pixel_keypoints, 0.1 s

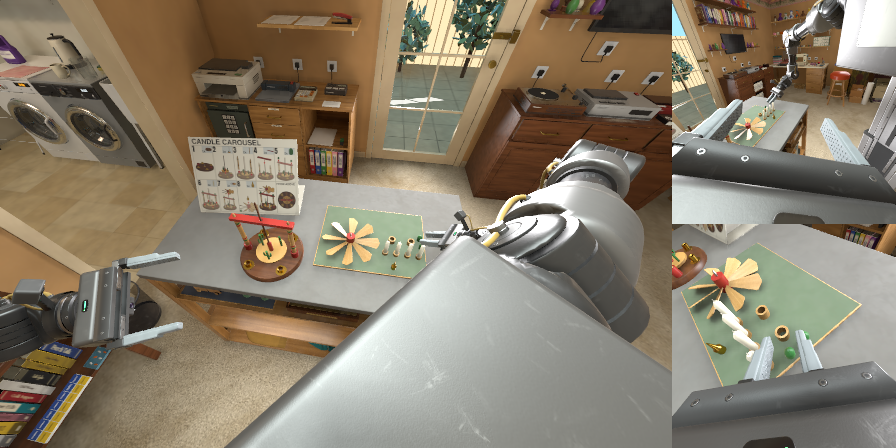R 319 51 852, -62 1 79, 64 -59 50, 33. L -281 113 413, 95 -19 25, 28 89 -37, 110. Base. Head -39 50. Camera 757, 0 -64 -76

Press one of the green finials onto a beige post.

R623524503 L252627500 B500500500
